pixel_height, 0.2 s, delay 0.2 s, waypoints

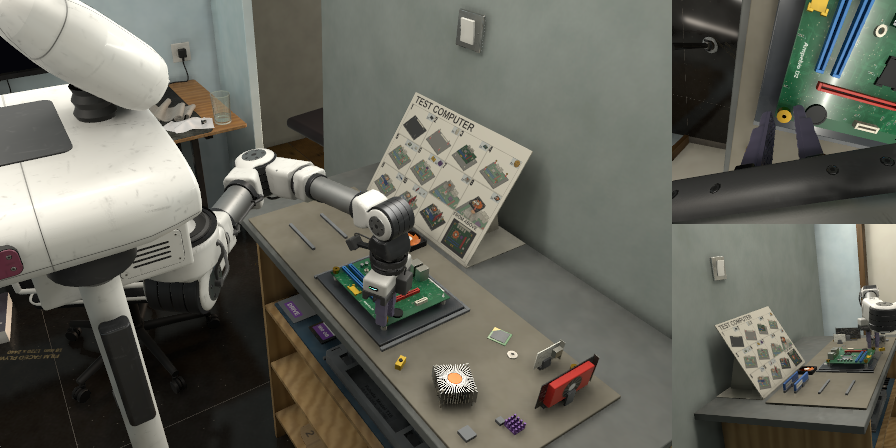R 93 769 846, 0 100 1, 51 -1 86, 22. Base. Camera 827, 0 55 84, 100 0 0

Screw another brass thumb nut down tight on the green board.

R384313058500439500499 B500500500
